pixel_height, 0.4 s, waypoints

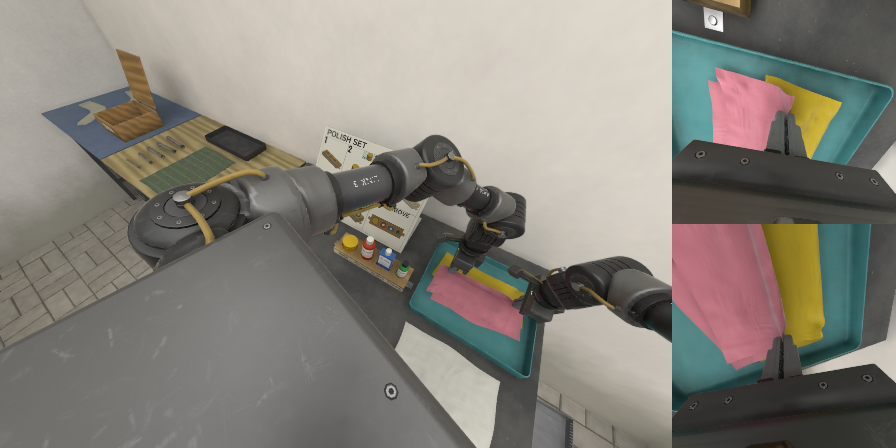R 537 661 229, 13 97 18, 56 -23 79, 3. L 382 662 344, 0 100 0, 58 0 81, 2. Base. Camera 709, 0 78 63, 100 0 0

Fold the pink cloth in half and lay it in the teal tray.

R516301036505500497498 L452267036501500500501 B500500500
